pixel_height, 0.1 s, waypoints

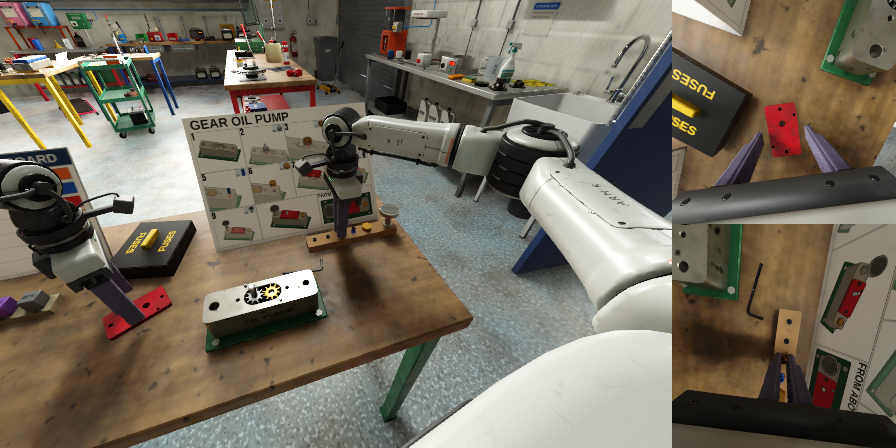R 11 424 477, 0 100 0, -30 0 95, 10. L -397 423 268, 0 100 0, 70 0 -71, 76. Base. Camera 464, 0 65 76, 100 0 0

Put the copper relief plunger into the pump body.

R339223060499499501490 L127301041500501500500 B500500500
